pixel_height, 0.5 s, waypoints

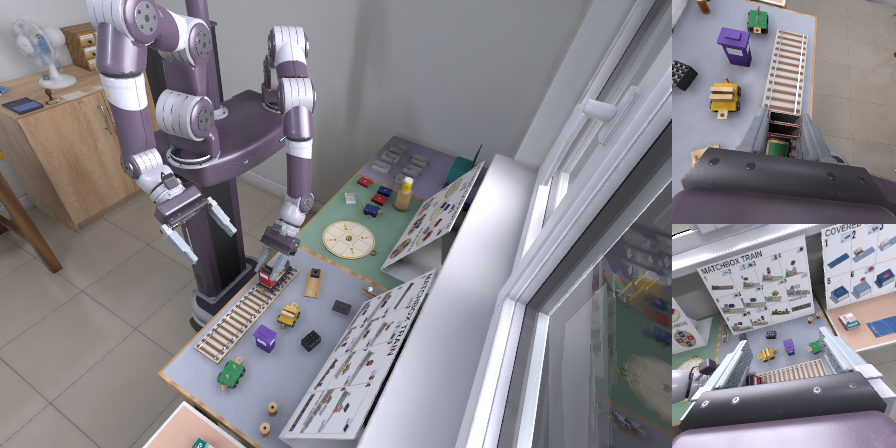R -212 577 536, 69 54 -48, -58 3 -81, 94. L -120 807 652, -35 73 -59, -86 0 51, 41. Base. Camera 891, 6 68 73, 100 -9 0

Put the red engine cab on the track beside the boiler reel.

R211242314500500500500 L266273076500501499497 B500500500
